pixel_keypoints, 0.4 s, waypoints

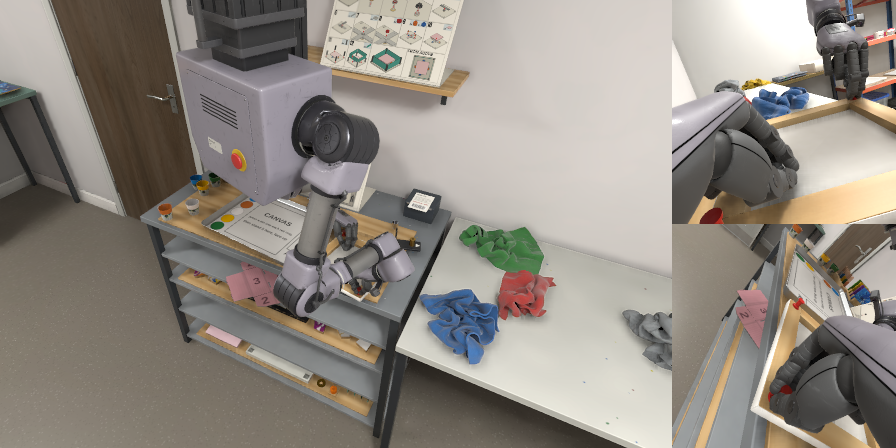R 73 208 1308, -2 70 71, -75 -48 46, 0, tips 15 40 123, 21 54 125, 5 56 126, -12 43 56, -28 40 51. L 35 82 1493, 9 100 5, -79 4 61, 0, tips 14 -42 123, 21 -52 125, 5 -51 125, -12 -41 60, -27 -39 55. Base. Camera 1019, 2 -79 -61

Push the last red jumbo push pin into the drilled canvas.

R525562500526603498519594502t500499500i500501500m500501500r500500500l500500500 L506463474501514481515514466t500522501i502479501m500479501r500501506l500501504 B500500500
